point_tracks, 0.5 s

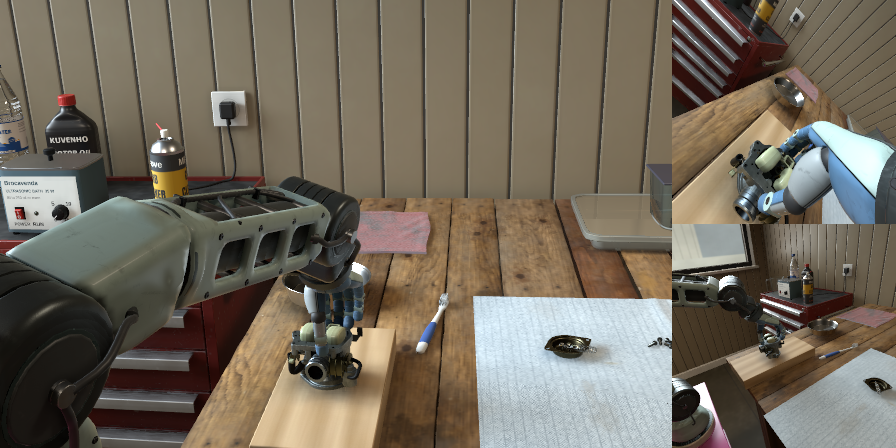R -12 139 1004, 6 94 33, 14 -33 93, 56, tips 13 6 104, 17 73 105, 3 77 105, -11 71 102, -23 71 91. Camera 561, -5 -94 -33
0: (319.8, 244.1, 0.965)
1: (320.9, 347.5, 0.969)
2: (330.3, 319.5, 1.040)
3: (0.013, 0.006, 0.104)
4: (0.017, 0.073, 0.105)
5: (0.003, 0.077, 0.105)
6: (-0.011, 0.071, 0.102)
7: (-0.023, 0.071, 0.091)

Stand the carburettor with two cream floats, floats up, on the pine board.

0: (320.0, 247.5, 0.966)
1: (320.7, 351.5, 0.968)
2: (330.5, 321.9, 1.043)
3: (0.013, 0.004, 0.104)
4: (0.018, 0.076, 0.105)
5: (0.003, 0.080, 0.105)
6: (-0.011, 0.074, 0.102)
7: (-0.023, 0.073, 0.091)
